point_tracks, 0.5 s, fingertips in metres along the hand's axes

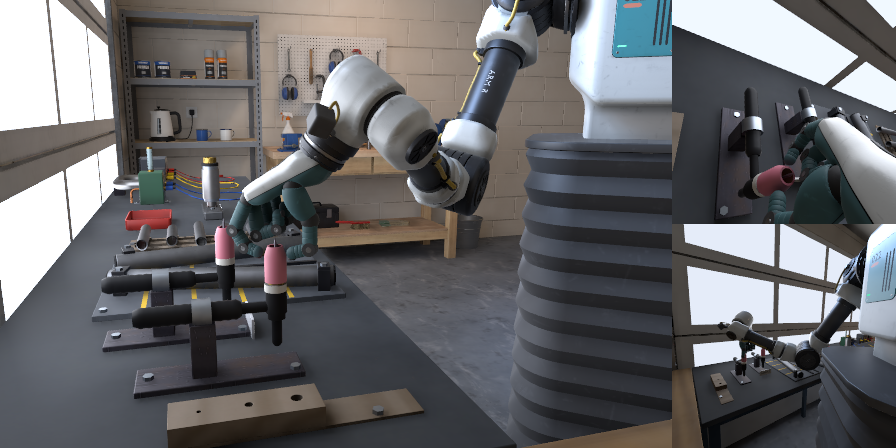R -75 44 664, 0 98 20, -97 -5 25, 19, tips 18 23 108, 18 68 108, 6 45 64, -10 42 56, -22 42 51. Base. Camera 320, 0 -98 -20
0: (271.4, 160.7, 0.640)
1: (289.0, 260.2, 0.659)
2: (259.2, 258.0, 0.669)
3 thumb: (0.018, 0.023, 0.108)
4 index: (0.018, 0.068, 0.108)
5 middle: (0.006, 0.045, 0.064)
6 ring: (-0.010, 0.042, 0.056)
7 little: (-0.022, 0.042, 0.051)
base: (0.000, 0.000, 0.000)

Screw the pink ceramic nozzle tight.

0: (268.9, 160.4, 0.639)
1: (282.7, 256.4, 0.676)
2: (258.7, 262.2, 0.648)
3 thumb: (0.017, 0.024, 0.107)
4 index: (0.017, 0.070, 0.107)
5 middle: (0.006, 0.043, 0.073)
6 ring: (-0.010, 0.041, 0.064)
7 little: (-0.021, 0.039, 0.059)
